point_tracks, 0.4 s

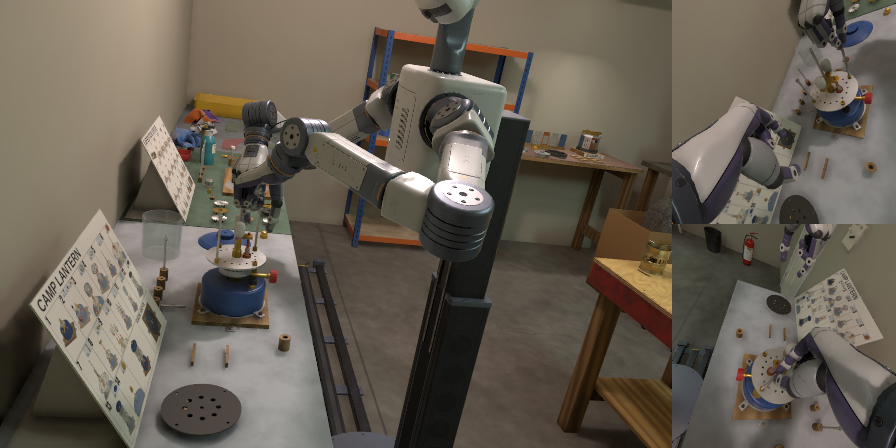R -185 -55 1427, 6 95 29, -20 30 -93, 0, tips 15 39 125, 17 54 126, 6 43 73, -10 40 65, -21 39 59. L -156 -7 1173, -15 93 33, 79 31 -53, 28, tips 15 -17 124, 15 -76 126, 6 -43 74, -10 -40 66, -21 -40 59. Base. Camera 1538, 15 -93 -33
0: (253.9, 151.4, 1.392)
1: (260.3, 199.2, 1.436)
2: (257.7, 201.4, 1.418)
3: (0.015, 0.039, 0.125)
4: (0.017, 0.054, 0.126)
5: (0.006, 0.043, 0.073)
6: (-0.010, 0.040, 0.065)
7: (-0.021, 0.039, 0.059)
10: (263.6, 161.4, 1.134)
11: (265.9, 223.3, 1.160)
12: (248.5, 215.9, 1.186)
13: (0.015, -0.017, 0.124)
14: (0.015, -0.076, 0.126)
15: (0.006, -0.043, 0.074)
16: (-0.010, -0.040, 0.066)
17: (-0.021, -0.040, 0.059)
base: (0.000, 0.000, 0.000)

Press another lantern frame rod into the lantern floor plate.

0: (252.8, 156.7, 1.395)
1: (259.2, 204.2, 1.440)
2: (256.6, 206.4, 1.421)
3: (0.016, 0.051, 0.120)
4: (0.018, 0.042, 0.122)
5: (0.007, 0.043, 0.069)
6: (-0.010, 0.040, 0.061)
7: (-0.020, 0.039, 0.056)
10: (263.6, 161.4, 1.134)
11: (265.8, 223.3, 1.161)
12: (248.6, 215.9, 1.186)
14: (0.015, -0.077, 0.126)
15: (0.006, -0.044, 0.074)
17: (-0.022, -0.039, 0.060)
